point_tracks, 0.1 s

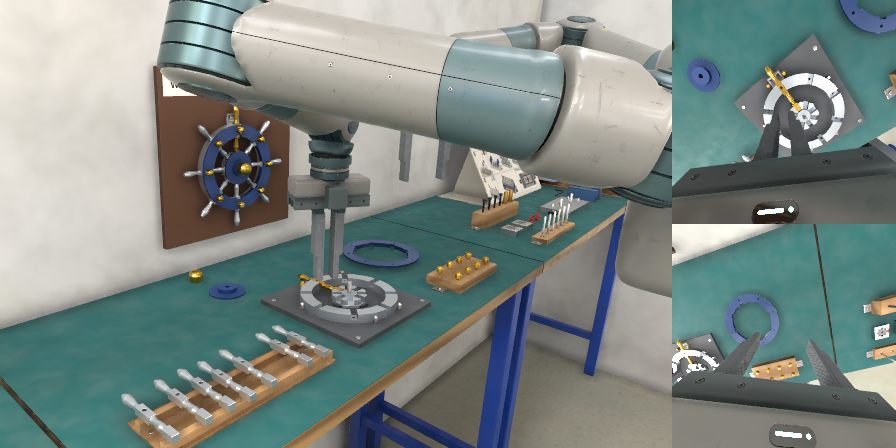R 194 -111 1179, -5 96 29, 90 -8 42, 87. L -18 81 906, -4 95 30, 94 -6 34, 16. Base. Camera 1186, 4 -96 -29
0: (426.9, 119.3, 1.144)
1: (401.5, 174.6, 1.156)
2: (441.1, 172.5, 1.201)
10: (327.5, 202.7, 0.870)
11: (334.6, 269.0, 0.912)
12: (314.8, 271.0, 0.899)
base: (0.000, 0.000, 0.000)

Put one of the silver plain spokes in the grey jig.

0: (427.0, 119.3, 1.144)
1: (401.6, 174.7, 1.156)
2: (441.2, 172.5, 1.201)
10: (325.8, 207.0, 0.843)
11: (333.4, 277.3, 0.876)
12: (311.9, 275.6, 0.879)
